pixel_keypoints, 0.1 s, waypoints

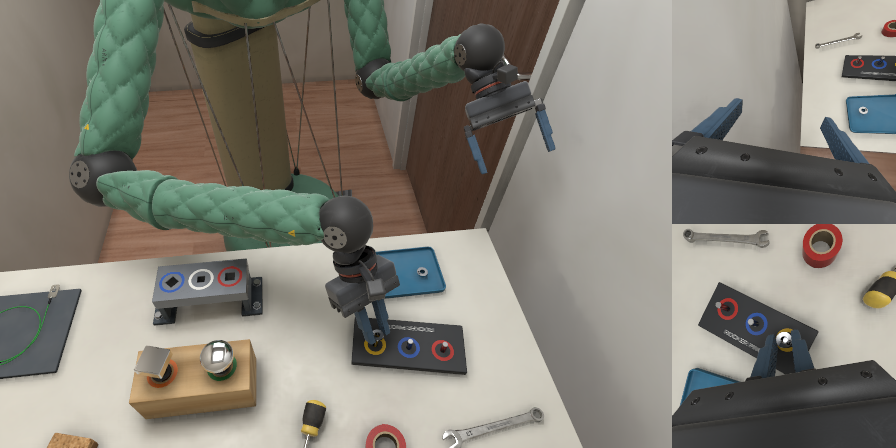R 69 184 753, 27 88 39, -83 42 -36, 21. L 331 -125 808, 32 95 0, -91 31 28, 110. Camera 751, 0 -65 -76

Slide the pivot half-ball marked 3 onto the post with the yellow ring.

R521570500543653495534662505 L656306500642416500714379500
